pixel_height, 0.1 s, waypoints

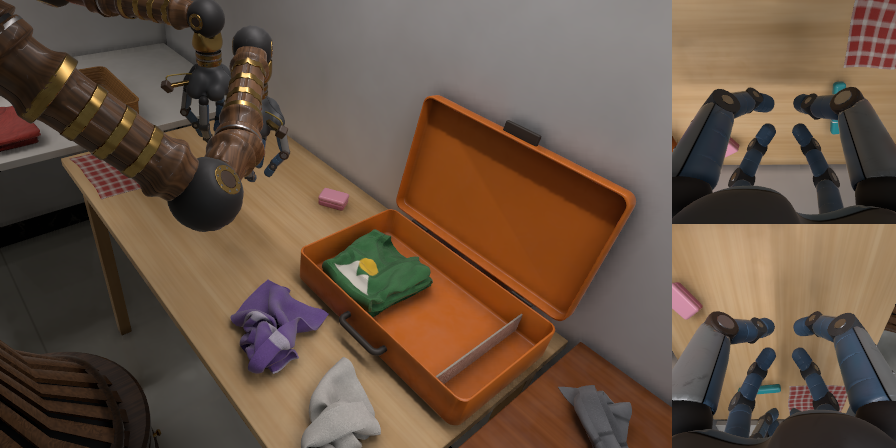R -134 652 1036, 0 100 0, -99 0 12, 40, tips 0 -30 179, 30 0 179, 0 30 179, -30 0 179. L -258 651 1194, 0 100 0, -99 0 12, 40, tips 0 30 179, 30 0 179, 0 -30 179, -30 0 179. Base. Camera 850, 5 61 79, 100 -8 0

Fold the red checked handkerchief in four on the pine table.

R254167198500500500499i500500500m500500500r500500500 L213131199500500500499i500500500m500500500r500500500 B499575500
